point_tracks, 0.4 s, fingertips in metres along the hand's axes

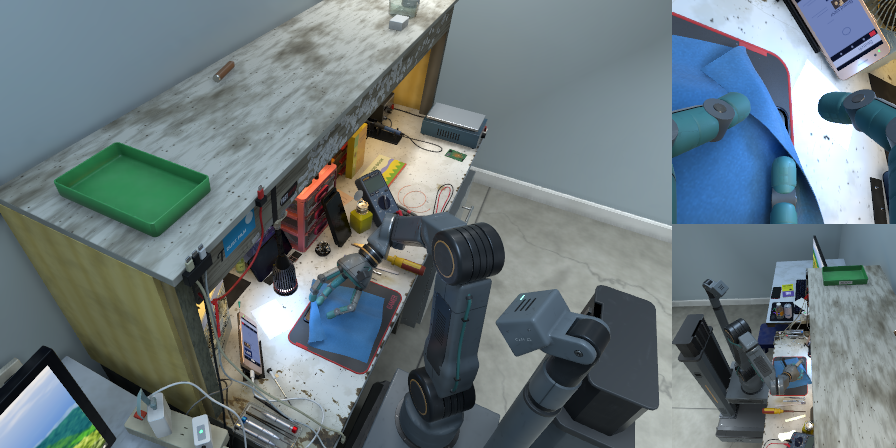R -34 193 1092, -71 70 -8, -67 -64 38, 50, tips 0 -33 147, 29 16 147, -29 16 147. Camera 1689, 4 -73 -68
0: (356.3, 267.8, 1.101)
1: (330.7, 313.1, 1.078)
2: (311.7, 292.6, 1.105)
3 thumb: (0.000, -0.033, 0.147)
4 index: (0.029, 0.016, 0.147)
5 middle: (-0.029, 0.016, 0.147)

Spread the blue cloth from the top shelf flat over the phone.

0: (355.2, 269.7, 1.096)
1: (330.5, 315.9, 1.072)
2: (310.8, 295.6, 1.097)
4 index: (0.028, 0.016, 0.147)
